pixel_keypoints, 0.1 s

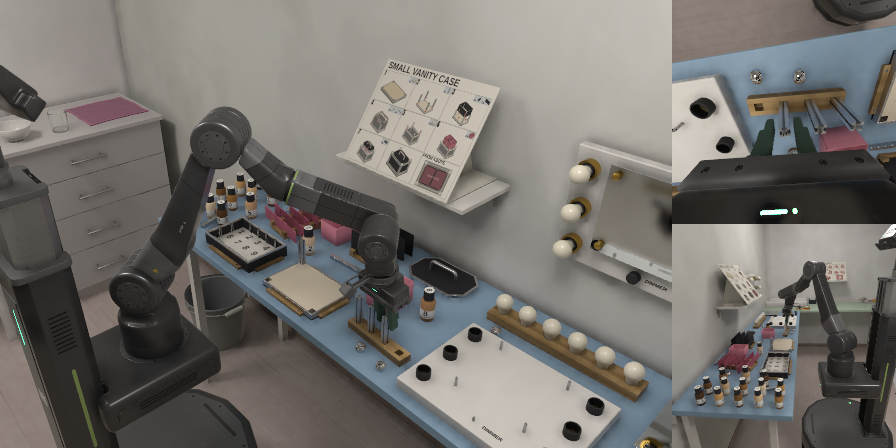R 112 210 1290, 13 80 59, -63 -40 67, 27. Base. Camera 908, 0 -87 -50

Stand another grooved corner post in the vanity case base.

R545587504556654504543638504 B500500500
